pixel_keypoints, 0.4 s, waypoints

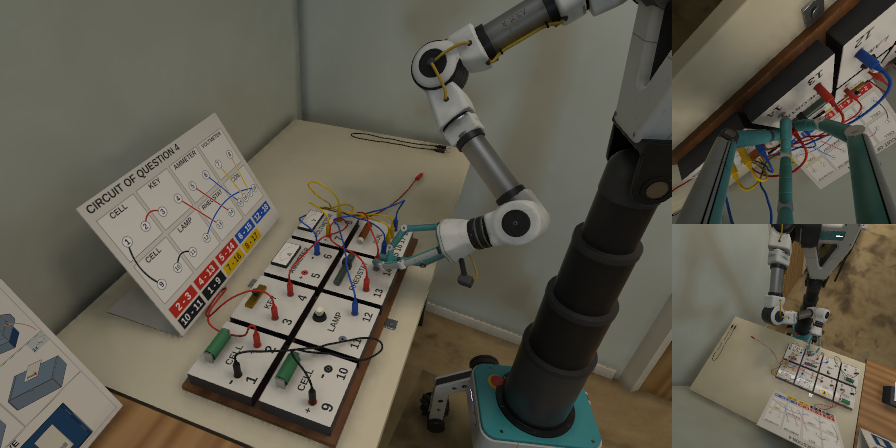R 95 72 976, -79 25 56, -59 -55 -59, 19, tips 0 5 195, 17 13 197, 19 -9 178. Base. Camera 711, 0 -80 -60

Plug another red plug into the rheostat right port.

R595531502547555498541546506t500482507i484488494m498498500
